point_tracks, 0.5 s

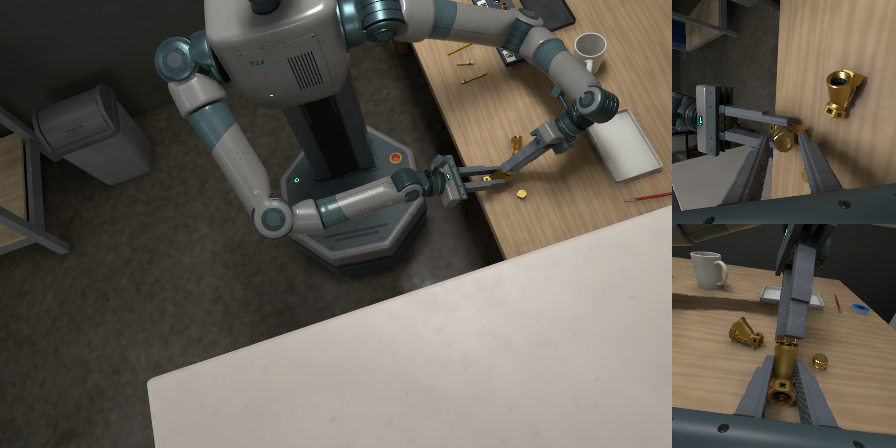R 421 -124 1521, 95 -11 29, 23 88 -41, 29. L 450 -148 1487, -53 47 70, 74 -14 66, 40. Camera 1446, -20 -37 -91
0: (454.8, 179.7, 1.486)
1: (492.4, 167.7, 1.531)
2: (498.8, 183.6, 1.511)
10: (547.7, 138.7, 1.402)
11: (516.8, 164.4, 1.507)
12: (504.1, 166.3, 1.467)

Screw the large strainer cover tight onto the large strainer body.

0: (454.8, 179.7, 1.487)
1: (494.3, 172.4, 1.525)
2: (496.9, 178.9, 1.517)
10: (547.7, 138.8, 1.403)
11: (508.3, 156.3, 1.503)
12: (512.9, 174.8, 1.471)
